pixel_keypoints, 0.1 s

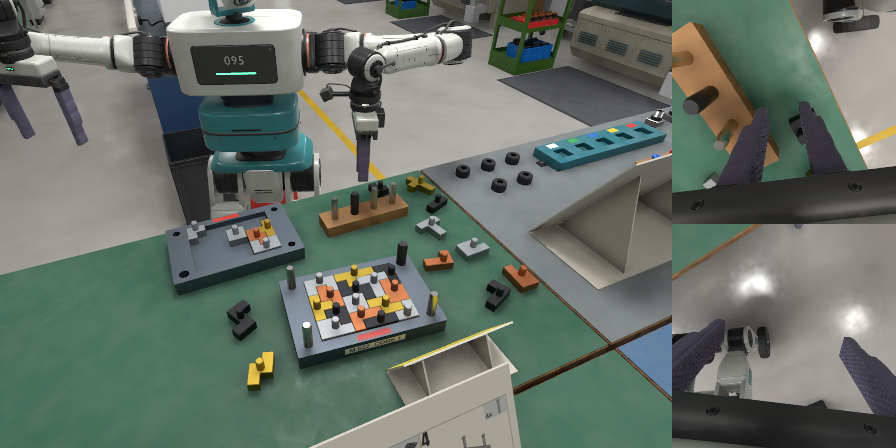R -615 -194 924, 1 78 63, -97 -14 20, 128. L 65 -128 1041, 1 78 62, -5 -62 78, 34. Base. Camera 638, -2 -78 -63

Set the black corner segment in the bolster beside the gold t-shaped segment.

R193285500248371500191361500 L542356520539413519541430520 B500500500
